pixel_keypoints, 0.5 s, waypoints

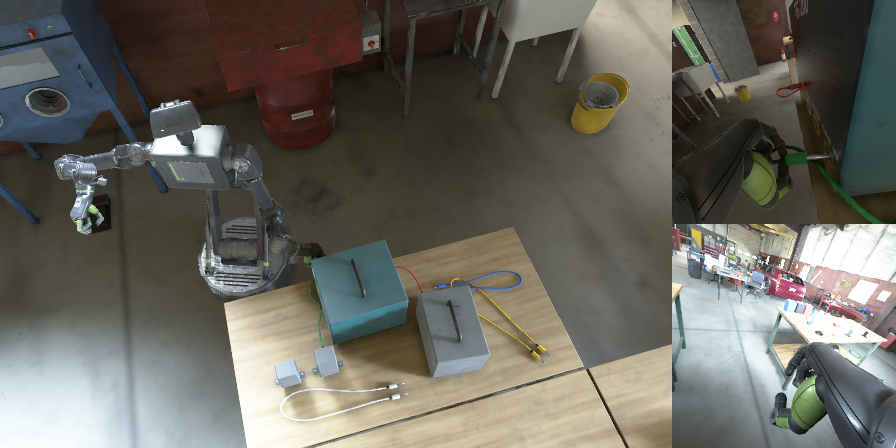R -927 20 2027, 26 77 59, -44 64 -64, 16, tips 17 25 106, 17 68 107, 6 44 74, -10 40 66, -22 39 59. L -62 176 2223, 36 72 60, -85 51 -10, 0, tips 15 -36 106, 21 -54 109, 7 -45 62, -10 -43 55, -22 -42 51. Base. Camera 2040, -6 -50 -86

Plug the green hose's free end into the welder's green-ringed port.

R243470500264501502255512498t500500501i500501500m500500501r500500500l500500500 L475533504484564504488561504t503491496i500509495m500500500r500500500l501500500 B500500500
